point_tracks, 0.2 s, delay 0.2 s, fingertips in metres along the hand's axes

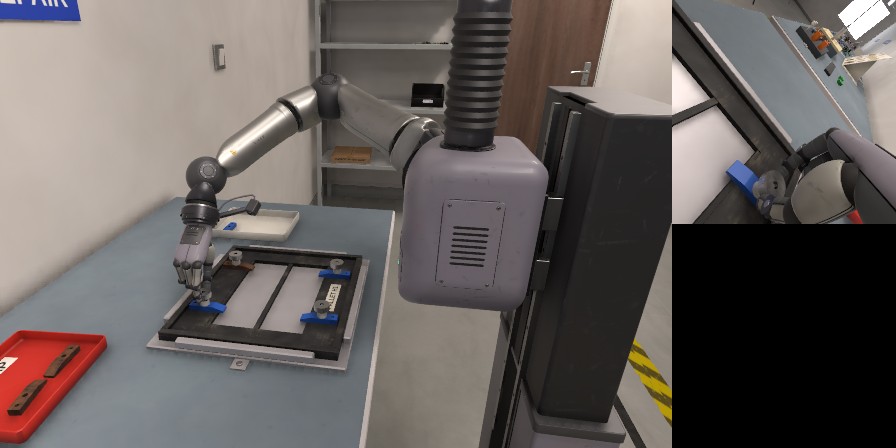R -229 116 778, 0 92 40, -14 39 -91, 10, tips 12 23 104, 12 55 105, 6 37 53, -9 36 47. Base. Camera 458, 0 -92 -40
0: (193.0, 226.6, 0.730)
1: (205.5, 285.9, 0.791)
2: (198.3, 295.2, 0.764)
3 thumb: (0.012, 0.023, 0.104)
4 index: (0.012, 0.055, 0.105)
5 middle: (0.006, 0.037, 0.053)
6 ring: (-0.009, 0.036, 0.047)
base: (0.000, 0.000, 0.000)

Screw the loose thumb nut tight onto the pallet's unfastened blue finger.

0: (194.0, 226.4, 0.731)
1: (205.0, 287.1, 0.787)
2: (199.7, 293.2, 0.769)
3 thumb: (0.014, 0.038, 0.100)
4 index: (0.015, 0.039, 0.100)
6 ring: (-0.009, 0.035, 0.048)
